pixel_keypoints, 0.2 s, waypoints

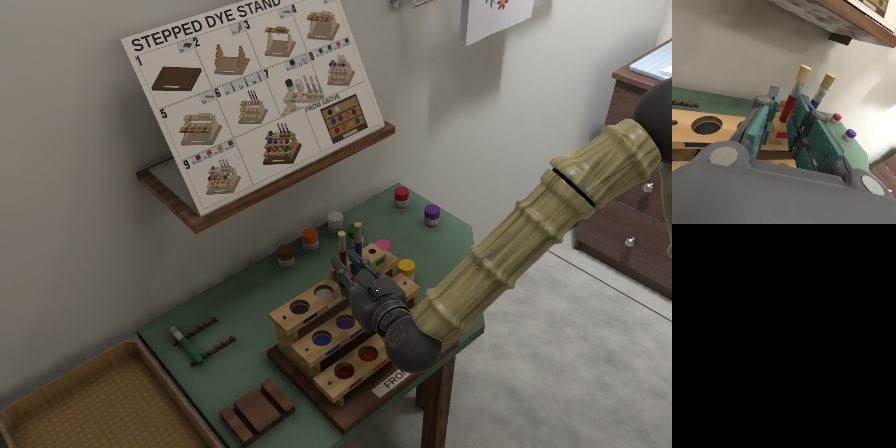R 21 81 1129, -42 -44 80, 90 -34 28, 21. Base. Camera 976, -4 -77 -63

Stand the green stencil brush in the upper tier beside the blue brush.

R516615490478580498498567498 B500500500
